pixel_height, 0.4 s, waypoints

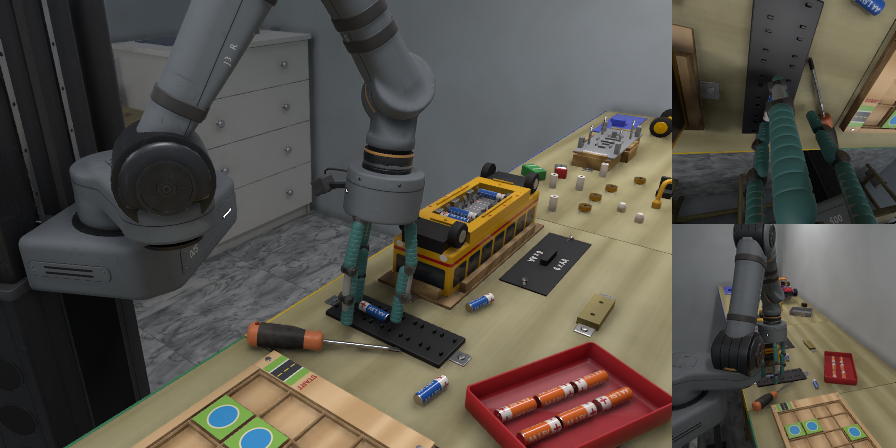R 42 429 643, -11 99 -11, 28 -7 -96, 67. Base. Camera 461, 0 42 91, 100 0 0

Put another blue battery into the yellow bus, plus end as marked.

R366308028500500500500 B500501500
